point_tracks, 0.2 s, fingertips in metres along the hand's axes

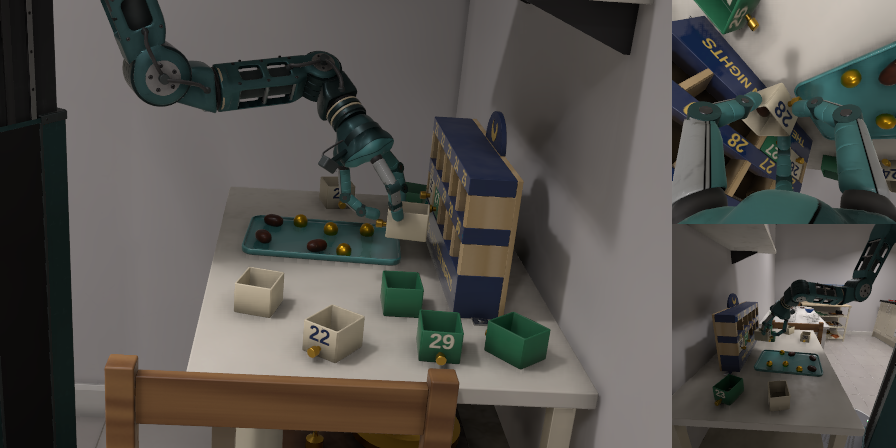R 82 -24 1460, 36 89 28, -36 -14 92, 48, tips 0 -38 152, 17 10 147, -34 20 152. Base. Camera 583, 7 -93 -35
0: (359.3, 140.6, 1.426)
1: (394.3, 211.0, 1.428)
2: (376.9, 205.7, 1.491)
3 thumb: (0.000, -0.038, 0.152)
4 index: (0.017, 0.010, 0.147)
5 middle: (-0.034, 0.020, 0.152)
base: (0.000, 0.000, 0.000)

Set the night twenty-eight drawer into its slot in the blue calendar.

0: (362.0, 139.2, 1.422)
1: (396.4, 208.1, 1.438)
2: (379.1, 204.3, 1.485)
3 thumb: (0.000, -0.024, 0.148)
5 middle: (-0.016, 0.009, 0.146)
